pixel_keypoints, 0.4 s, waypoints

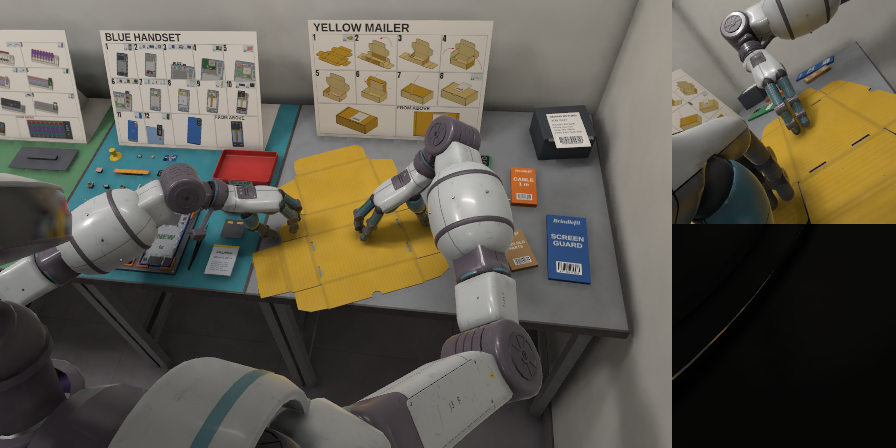R 132 6 1195, 7 60 80, -98 18 -5, 119, tips 21 -14 152, 30 130 154, 6 129 155. L -123 11 1215, 34 51 79, -91 40 13, 26, tips 21 -33 153, 30 -80 155, 6 -80 154. Base. Camera 986, -10 -60 -79

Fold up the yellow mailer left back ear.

R556455508587497505527516508t501502501i500500500m499504500 L430457499447505499460496500t500498500i500500500m500500500 B500500500
